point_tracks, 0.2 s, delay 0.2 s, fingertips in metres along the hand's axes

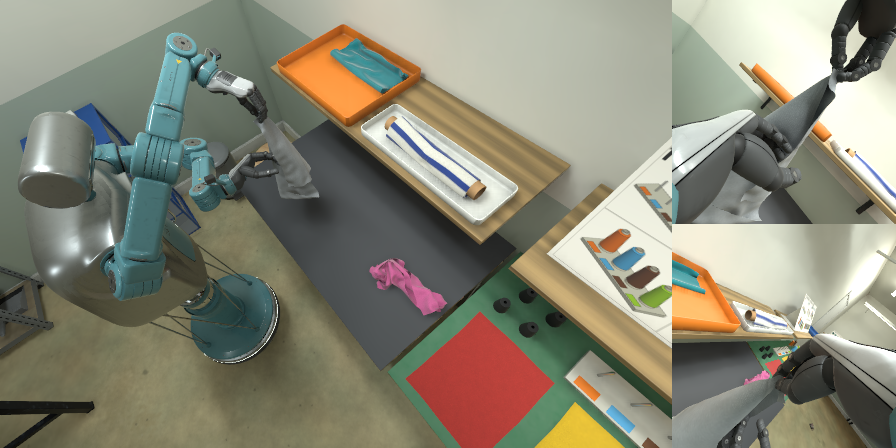R -202 -288 842, 37 56 74, 82 16 -54, 0, tips 14 49 121, 22 54 125, 4 52 124. L -181 -173 940, 100 3 -9, -7 87 -49, 24, tips 15 -27 125, 21 -66 125, 4 -67 126. Base. Camera 1073, -13 -49 -86
0: (231.5, 74.2, 0.754)
1: (256.6, 115.2, 0.848)
2: (261.8, 115.0, 0.837)
3 thumb: (0.014, 0.049, 0.121)
4 index: (0.022, 0.054, 0.125)
5 middle: (0.004, 0.052, 0.124)
10: (235.2, 164.4, 0.951)
11: (272.9, 170.6, 0.930)
12: (275.3, 159.1, 0.951)
13 thumb: (0.015, -0.027, 0.125)
14 index: (0.021, -0.066, 0.125)
15 middle: (0.004, -0.067, 0.126)
base: (0.000, 0.000, 0.000)

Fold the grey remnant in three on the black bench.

0: (231.4, 74.2, 0.754)
1: (256.6, 115.1, 0.848)
2: (261.8, 115.0, 0.837)
3 thumb: (0.020, 0.072, 0.106)
4 index: (0.019, 0.033, 0.114)
5 middle: (0.005, 0.043, 0.119)
10: (237.9, 172.5, 0.954)
11: (277.2, 173.8, 0.941)
12: (277.3, 162.5, 0.963)
